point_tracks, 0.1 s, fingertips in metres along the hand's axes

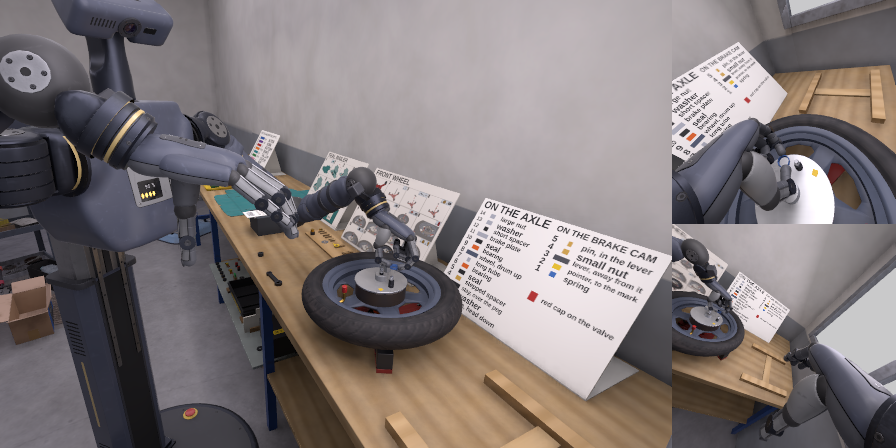R -111 17 411, 23 89 39, 93 -32 18, 96, tips 15 -11 124, 21 103 125, 4 105 126, -13 105 122, -28 103 103. L 133 105 820, -10 99 3, -94 -11 33, 6, tips 17 -31 107, 18 -60 109, 6 -44 68, -10 -41 60, -22 -41 54. Base. Camera 523, 2 -94 -34
0: (197.6, 133.8, 0.364)
1: (186.4, 254.8, 0.401)
2: (286.2, 221.6, 0.422)
3 thumb: (0.015, -0.011, 0.124)
4 index: (0.021, 0.103, 0.125)
5 middle: (0.004, 0.105, 0.126)
6 ring: (-0.013, 0.105, 0.122)
7 little: (-0.028, 0.103, 0.103)
10: (399.3, 216.7, 0.817)
11: (387.7, 268.4, 0.825)
12: (399.3, 270.2, 0.816)
13 thumb: (0.017, -0.031, 0.107)
14 index: (0.018, -0.060, 0.109)
15 middle: (0.006, -0.044, 0.068)
16 ring: (-0.010, -0.041, 0.060)
17 little: (-0.022, -0.041, 0.054)
base: (0.000, 0.000, 0.000)

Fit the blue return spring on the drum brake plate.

3 thumb: (0.015, -0.011, 0.123)
4 index: (0.021, 0.105, 0.125)
6 ring: (-0.013, 0.106, 0.122)
7 little: (-0.027, 0.103, 0.103)
10: (398.8, 217.5, 0.815)
11: (388.0, 269.4, 0.822)
12: (398.0, 271.0, 0.815)
13 thumb: (0.017, -0.032, 0.106)
14 index: (0.019, -0.056, 0.107)
17 little: (-0.021, -0.041, 0.054)
